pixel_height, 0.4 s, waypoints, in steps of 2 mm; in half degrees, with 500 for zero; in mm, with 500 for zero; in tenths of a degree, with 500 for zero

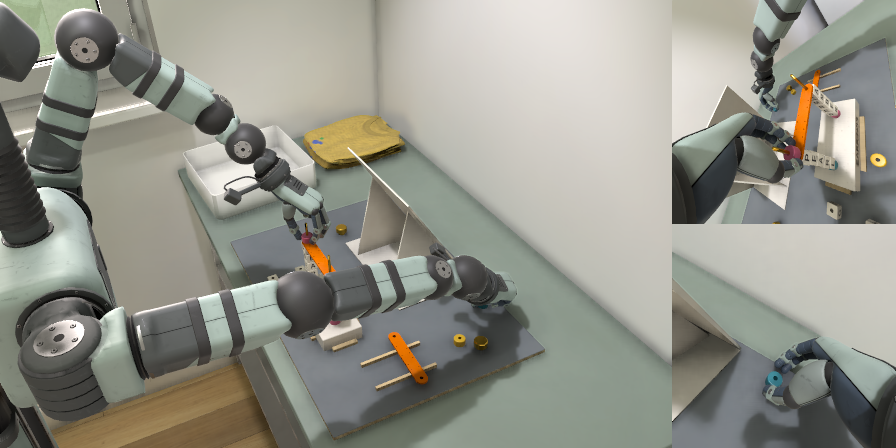R 218 845 909, -14 91 38, 94 0 35, 27, tips 13 20 105, 20 59 105, 6 61 106, -8 34 56. L -103 707 955, 1 100 3, -96 0 29, 16, tips 13 -24 104, 20 -53 105, 5 -54 105, -8 -35 51. Base. Camera 1629, -4 58 81, 100 7 0

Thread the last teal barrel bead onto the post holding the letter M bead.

R483300391500500501490t499505499i500497500m499496499r500499499 L306234462500502500507t500504500i500495500m500495500r500500500 B500500500
